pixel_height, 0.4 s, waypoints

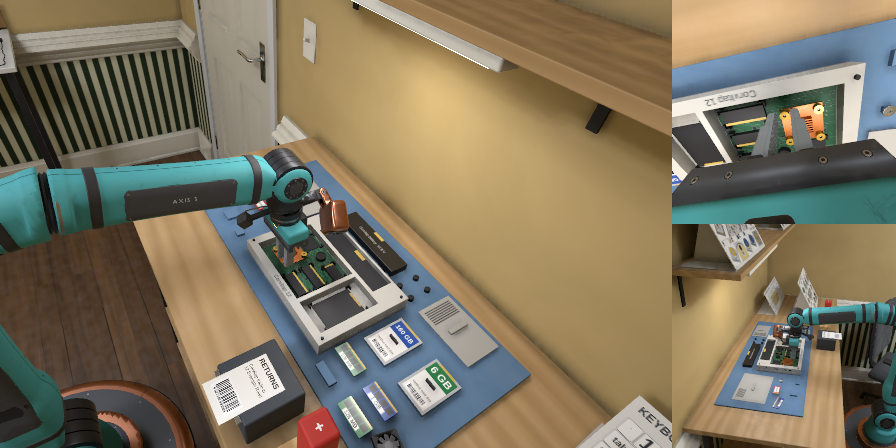R -56 684 635, 0 100 0, -57 0 82, 19. Base. Camera 743, 6 67 74, 100 -8 0

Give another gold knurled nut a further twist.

R304246063500503500500
